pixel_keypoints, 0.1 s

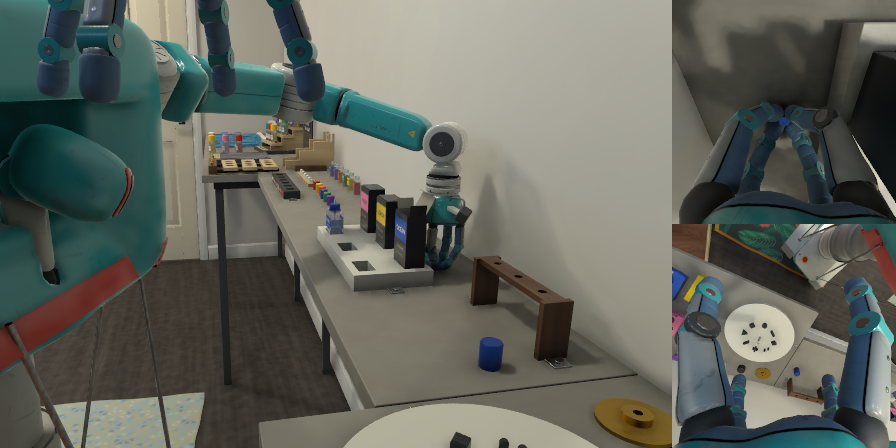R -86 -79 288, -1 97 25, 15 -25 96, 126, tips 0 -73 123, 72 0 123, 0 72 123, -72 0 123. L 185 68 963, -1 97 24, -54 20 -82, 7, tips 0 11 124, 10 0 124, 0 -10 123, -10 0 124. Base. Camera 321, 1 -97 -25

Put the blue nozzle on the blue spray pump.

R326064500 L610446497603545501607542495t500488493i481500489m500515491r518500489 B500500500
